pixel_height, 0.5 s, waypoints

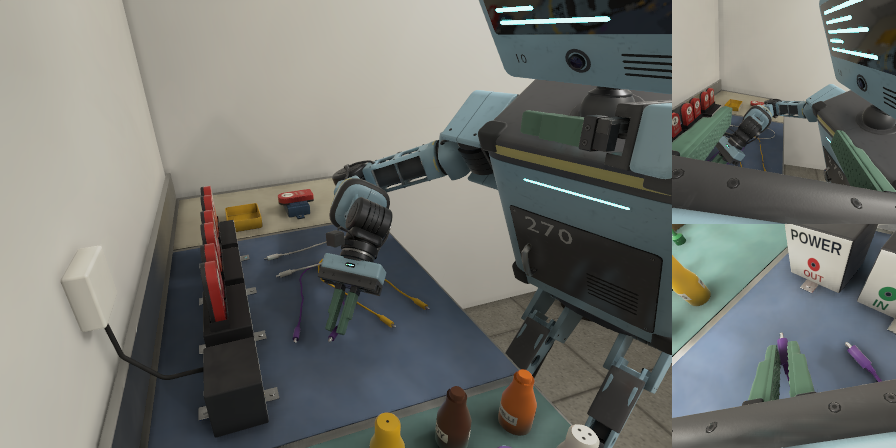R -20 472 556, -33 66 -68, -91 -1 42, 10. L 236 90 389, -28 7 96, 96 4 28, 110. Base. Camera 527, -2 44 90, 100 5 0

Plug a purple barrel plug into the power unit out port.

R325347053498572502490 L587118437 B500500500
